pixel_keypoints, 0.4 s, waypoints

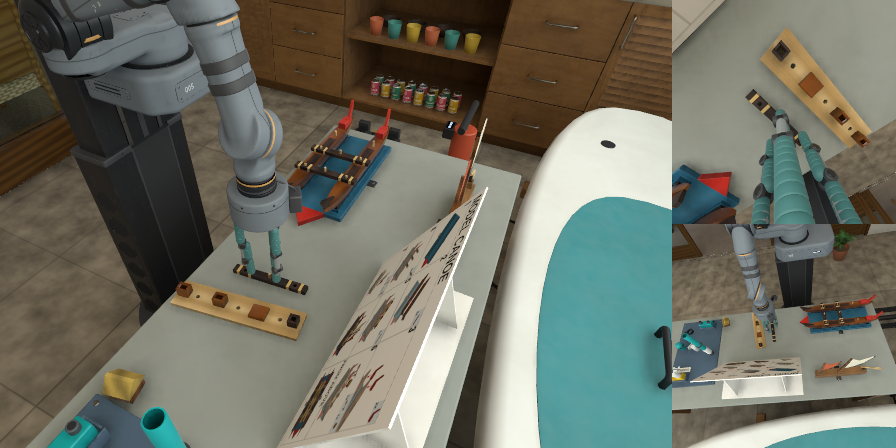R -134 81 840, -3 72 69, -35 64 -68, 47. Base. Camera 685, 2 -73 -68

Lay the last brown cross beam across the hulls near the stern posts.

R425496503438545502423581501
